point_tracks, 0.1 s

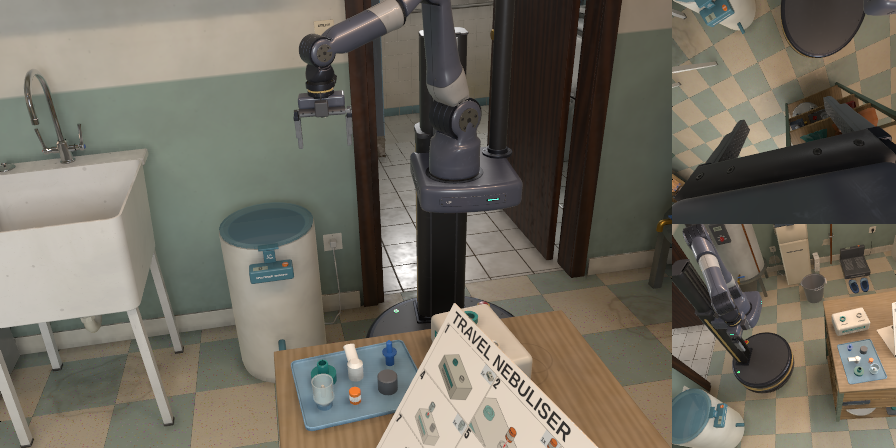R -27 -205 1530, 7 88 47, 100 -7 -3, 110. Base. Camera 834, -7 -88 -47
0: (320.0, 93.3, 1.475)
1: (298.1, 142.4, 1.532)
2: (350.1, 138.7, 1.529)
base: (0.000, 0.000, 0.000)

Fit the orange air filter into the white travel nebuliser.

0: (319.9, 93.4, 1.475)
1: (297.9, 142.5, 1.532)
2: (350.0, 138.8, 1.529)
